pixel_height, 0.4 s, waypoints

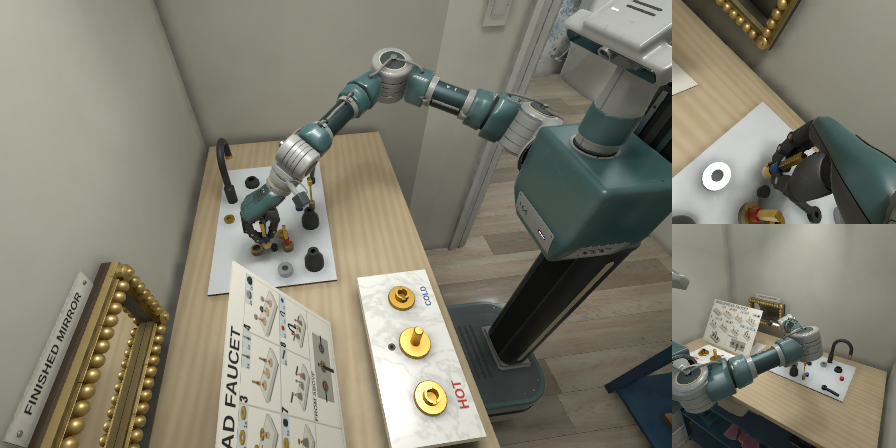R -185 627 540, -1 100 0, -95 -1 -30, 7, tips 15 34 124, 24 58 126, 6 54 125, -10 42 59, -21 41 53. Base. Camera 717, -2 74 68, 100 2 0

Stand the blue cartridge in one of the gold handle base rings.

R297241115500497499493t502508498i499494498m500498499r499501499l500500500 B500500500
